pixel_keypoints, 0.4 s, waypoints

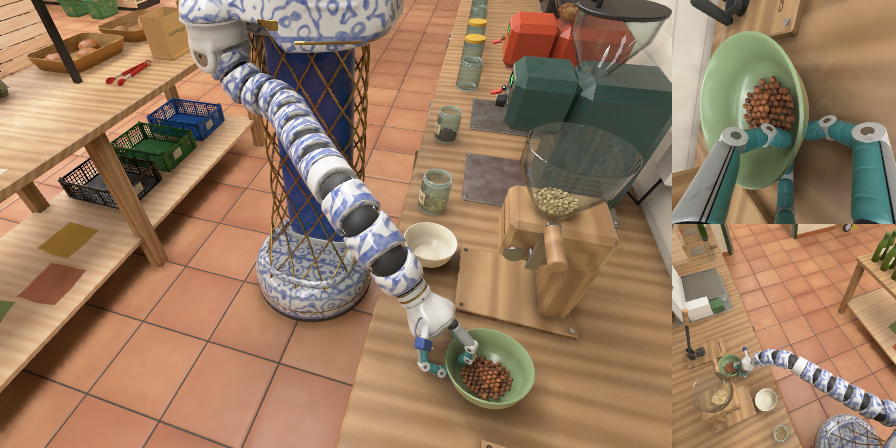R 235 253 672, 60 80 8, -47 27 84, 19, tips 0 1 133, 20 17 133, -20 15 134. Camera 672, -2 -72 -69

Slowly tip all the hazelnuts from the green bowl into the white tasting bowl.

R588631505636708501617706511t500517487i500495499m501497499
